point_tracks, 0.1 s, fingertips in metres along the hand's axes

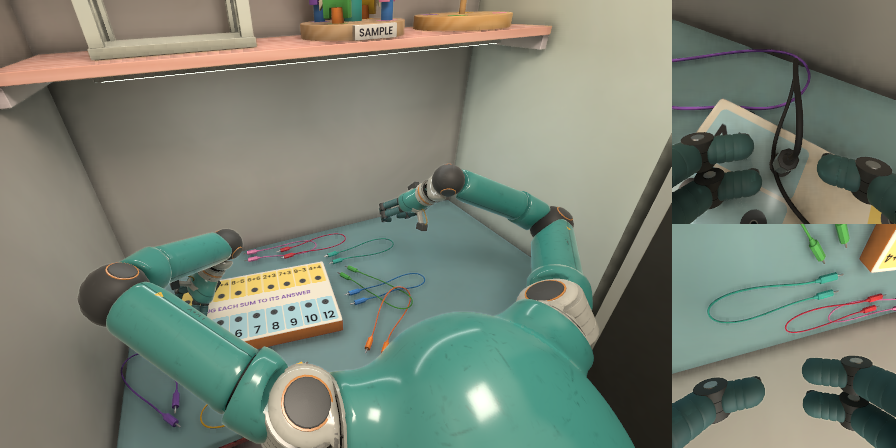R 159 -20 999, -41 34 85, -90 1 -44, 22, tips 0 -20 129, 12 19 131, -12 19 131. L -380 239 854, -54 82 17, -59 -52 61, 35, tips 0 29 129, 12 -26 130, -12 -21 128. Base. Camera 716, -4 -84 -54
0: (416.8, 199.0, 0.897)
1: (397.3, 215.8, 1.008)
2: (384.9, 215.8, 0.989)
3 thumb: (0.000, -0.020, 0.129)
4 index: (0.012, 0.019, 0.131)
5 middle: (-0.012, 0.019, 0.131)
10: (201.9, 282.7, 0.833)
11: (174.5, 314.2, 0.870)
12: (181.9, 330.0, 0.837)
13 thumb: (0.000, 0.029, 0.129)
14 index: (0.012, -0.026, 0.130)
15 middle: (-0.012, -0.021, 0.128)
base: (0.000, 0.000, 0.000)

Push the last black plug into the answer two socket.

0: (416.8, 199.1, 0.897)
1: (397.3, 215.8, 1.008)
2: (384.9, 215.8, 0.990)
10: (211.5, 287.0, 0.831)
11: (174.0, 310.3, 0.862)
12: (181.6, 330.5, 0.830)
13 thumb: (0.000, 0.030, 0.129)
14 index: (0.012, -0.029, 0.130)
15 middle: (-0.012, -0.027, 0.131)
